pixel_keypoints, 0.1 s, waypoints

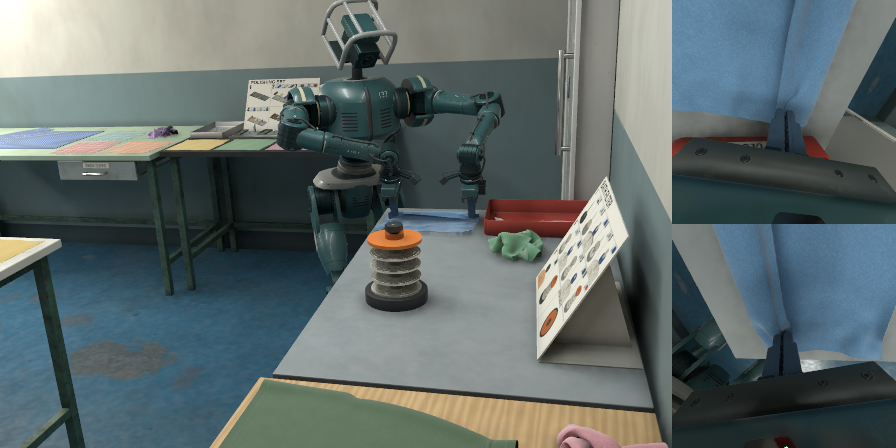R 188 -40 2296, 13 82 56, -23 57 -79, 2. L 423 -34 2230, 13 82 55, 25 -57 79, 2. Base. Camera 712, -6 -95 -31

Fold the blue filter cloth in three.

R554435499558479501556487497 L633437498634481501633490498 B500501500
